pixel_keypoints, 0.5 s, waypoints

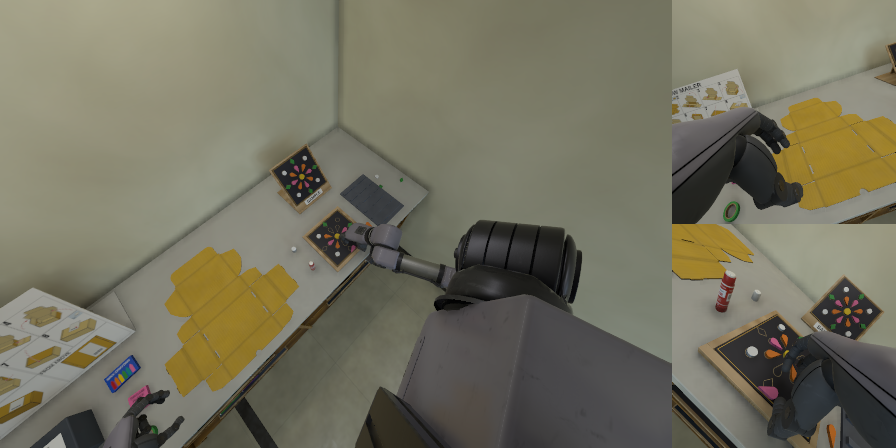R 69 82 897, 0 43 91, -83 -51 24, 21, tips 16 21 108, 23 72 110, 5 43 74, -11 40 66, -27 38 59. L -383 427 514, 22 17 96, 76 58 -28, 50, tips 15 -14 124, 23 -79 125, 5 -79 125, -11 -41 66, -27 -38 59. Base. Head -60 65. Camera 1660, 0 -43 -90

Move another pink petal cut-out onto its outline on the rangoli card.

R518515524518534522513529519t500505500i500490500m500500500r500500500l500500499 L271838500t500500500i500501500m500499500r500500499l500500500 B500500500
